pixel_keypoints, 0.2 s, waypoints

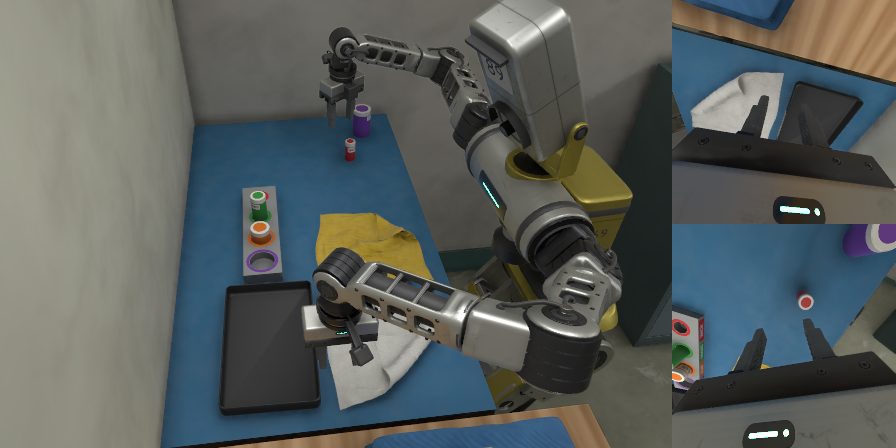R 12 -276 1511, -3 74 68, 76 -43 50, 52. L 5 219 939, -1 71 70, -99 9 -10, 42. Base. Camera 1724, 0 -75 -66

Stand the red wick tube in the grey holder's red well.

R512284526502352524522338523 L503633500 B500500500
